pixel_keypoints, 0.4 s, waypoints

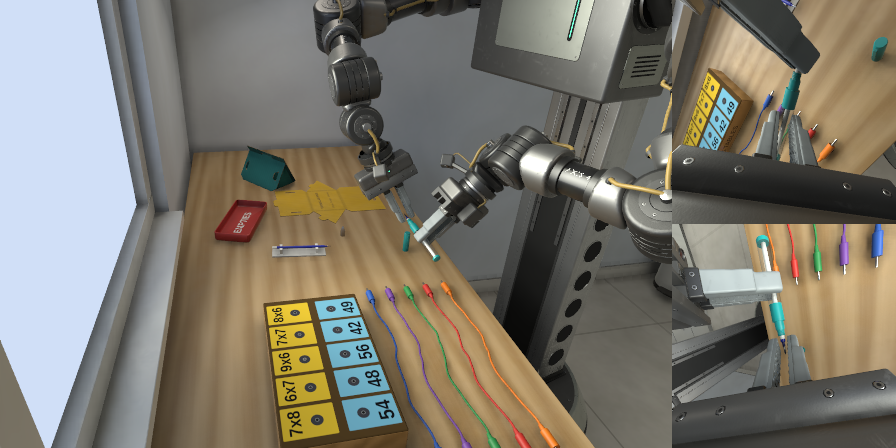R 141 -21 962, 45 80 39, -87 49 0, 11. L 173 26 917, -66 68 31, 66 33 68, 13. Base. Camera 1323, 3 -88 -48

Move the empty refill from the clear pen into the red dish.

R543409499572479499562487499 L632454500589520495584515504 B500500500
